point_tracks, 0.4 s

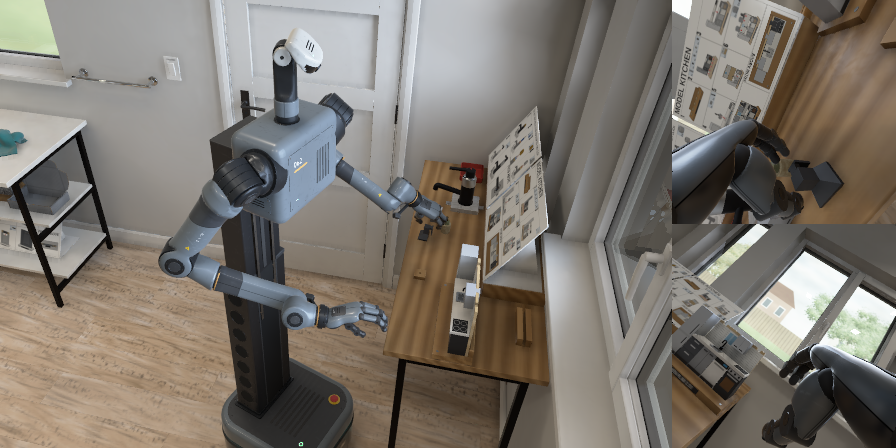R 101 285 1620, 70 58 43, 72 -55 -44, 63, tips 17 7 124, 27 86 125, 6 86 125, -16 86 121. L 353 -4 2194, 16 44 88, -94 -19 27, 52, tips 17 -12 123, 27 -81 125, 6 -81 124, -13 -40 67. Base. Camera 2240, 2 -80 -61
0: (341.2, 303.1, 1.568)
1: (360.2, 332.4, 1.638)
2: (382.4, 318.4, 1.601)
3: (0.017, 0.007, 0.124)
4: (0.027, 0.086, 0.125)
5: (0.006, 0.086, 0.125)
6: (-0.016, 0.086, 0.121)
10: (428.1, 207.1, 2.088)
11: (419.3, 220.1, 2.203)
12: (438.1, 223.8, 2.184)
13: (0.017, -0.012, 0.123)
14: (0.027, -0.081, 0.125)
15: (0.006, -0.081, 0.124)
16: (-0.013, -0.040, 0.067)
base: (0.000, 0.000, 0.000)

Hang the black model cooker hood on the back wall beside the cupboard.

0: (341.2, 303.2, 1.568)
1: (360.1, 332.4, 1.637)
2: (382.3, 318.4, 1.601)
3: (0.017, 0.006, 0.124)
10: (427.2, 213.2, 2.104)
11: (418.5, 225.7, 2.220)
12: (437.3, 229.4, 2.201)
14: (0.027, -0.080, 0.125)
